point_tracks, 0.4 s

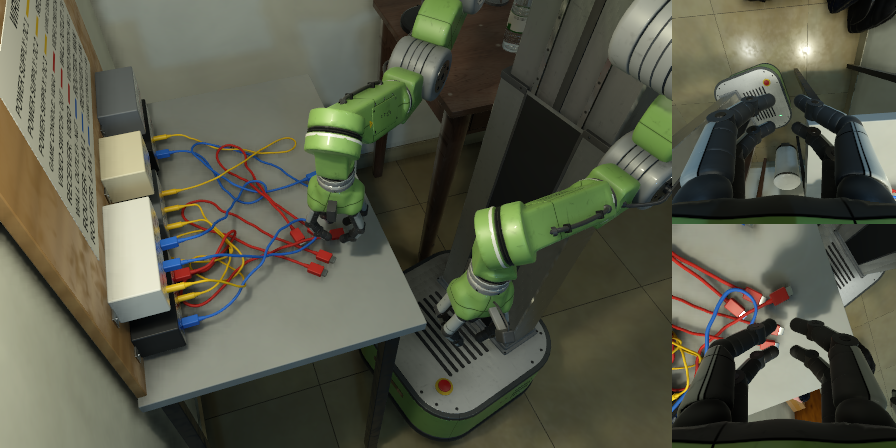R 2 6 962, 2 52 85, 99 12 -9, 14, tips 18 -15 147, 18 15 146, -18 15 147, -18 -15 147. L 215 172 878, -1 62 78, -98 15 -14, 20, tips 18 18 147, 18 -18 147, -18 -18 147, -18 18 147. Base. Camera 841, 0 -63 -78
0: (335.1, 188.1, 0.860)
1: (327.0, 225.3, 0.964)
2: (345.4, 227.6, 0.961)
3: (0.018, -0.015, 0.147)
4: (0.018, 0.015, 0.146)
5: (-0.018, 0.015, 0.147)
6: (-0.018, -0.015, 0.147)
10: (481.5, 288.7, 0.784)
11: (453.8, 329.2, 0.875)
12: (476.5, 324.9, 0.880)
13: (0.018, 0.018, 0.147)
14: (0.018, -0.018, 0.147)
15: (-0.018, -0.018, 0.147)
16: (-0.018, 0.018, 0.147)
base: (0.000, 0.000, 0.000)

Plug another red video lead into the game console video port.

0: (312.7, 166.8, 0.913)
1: (297.6, 204.0, 1.013)
2: (312.6, 196.3, 1.025)
3: (0.018, -0.016, 0.146)
5: (-0.018, 0.016, 0.146)
6: (-0.018, -0.016, 0.146)
10: (481.4, 288.9, 0.784)
11: (453.7, 329.4, 0.875)
12: (476.5, 325.0, 0.880)
13: (0.018, 0.017, 0.147)
15: (-0.018, -0.017, 0.147)
